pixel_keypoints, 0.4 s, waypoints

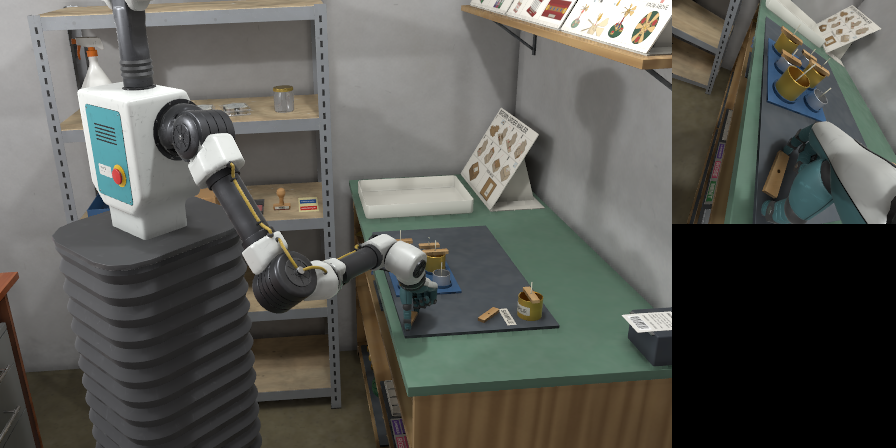R 185 223 1653, 4 93 37, 36 -36 86, 45, tips 15 6 125, 15 87 125, 6 44 74, -10 40 66, -21 39 59. Base. Camera 850, -3 -93 -37

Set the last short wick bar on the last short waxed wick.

R575570500572645502578628498t500504500i500494500m500500500r500500501l500501500 B500500500
